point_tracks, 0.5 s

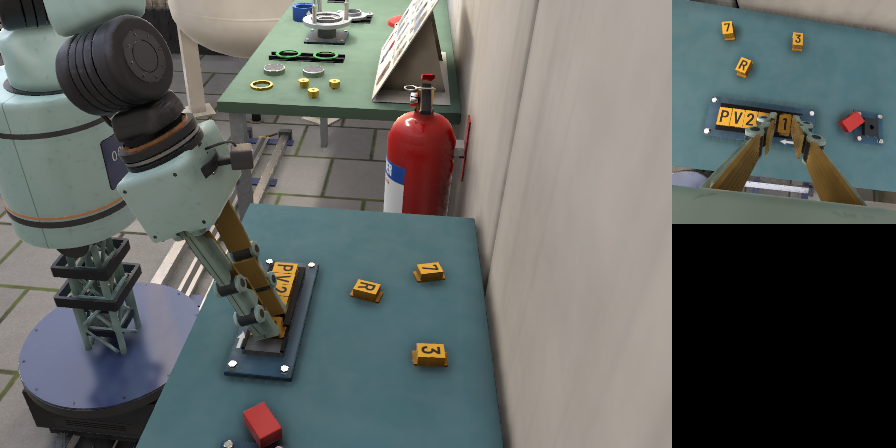R -92 111 760, 39 80 47, -12 54 -83, 31. Base. Camera 562, 0 -83 -55
0: (217.7, 235.9, 0.704)
1: (267.0, 297.1, 0.781)
2: (258.0, 323.6, 0.739)
base: (0.000, 0.000, 0.000)

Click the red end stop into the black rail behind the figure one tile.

0: (216.7, 229.1, 0.696)
1: (266.2, 291.2, 0.774)
2: (257.4, 317.8, 0.732)
